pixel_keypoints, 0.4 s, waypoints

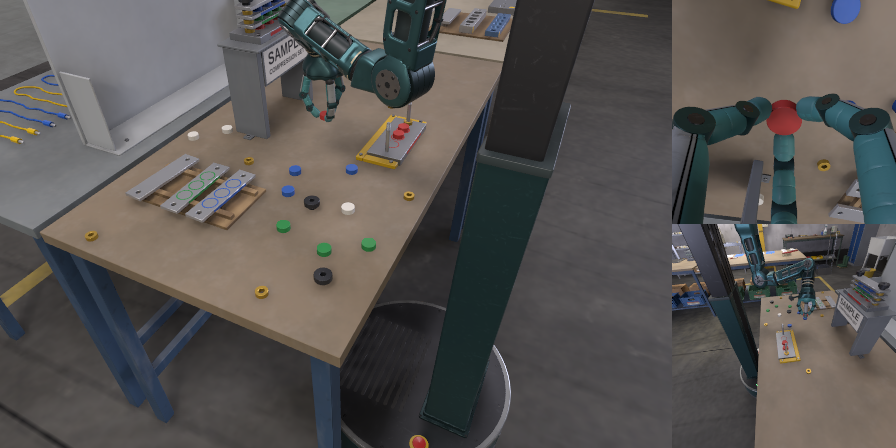R -25 -267 1125, 1 76 65, -67 49 -56, 24, tips 0 -20 152, 18 10 152, -18 10 152. Base. Camera 1442, -2 -76 -65

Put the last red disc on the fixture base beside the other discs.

R560265518562335511551340524t500506498i493496497m507496497 B500500500
